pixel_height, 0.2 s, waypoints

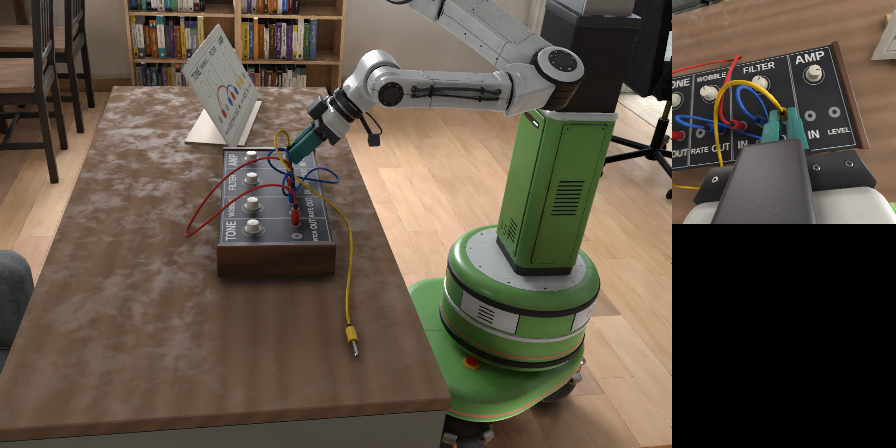R -50 553 1214, -69 72 -8, -12 0 99, 13. Base. Camera 655, 3 50 86, 100 -6 0

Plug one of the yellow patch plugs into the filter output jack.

R294157092500500500487
